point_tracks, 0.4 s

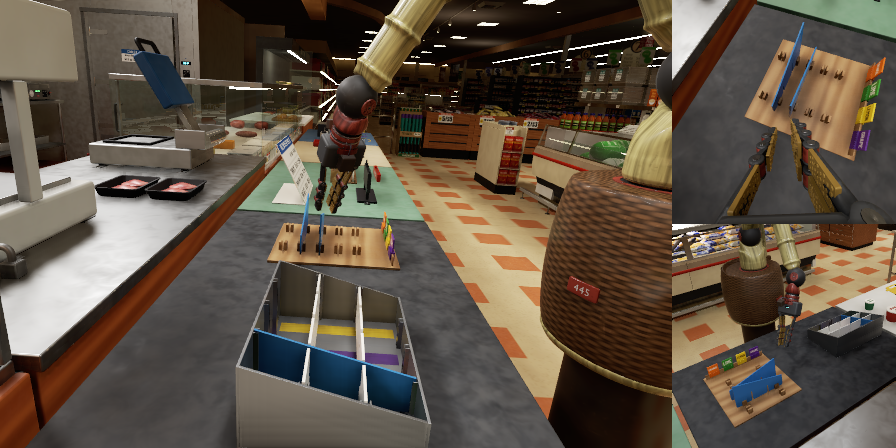R -24 -53 1035, -23 71 67, 92 -7 39, 22. Camera 425, 6 -95 -30
0: (336.9, 160.6, 0.954)
1: (316.9, 201.3, 1.026)
2: (333.2, 200.5, 1.043)

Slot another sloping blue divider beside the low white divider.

0: (328.4, 151.6, 1.059)
1: (315.8, 191.0, 1.133)
2: (331.6, 191.3, 1.139)
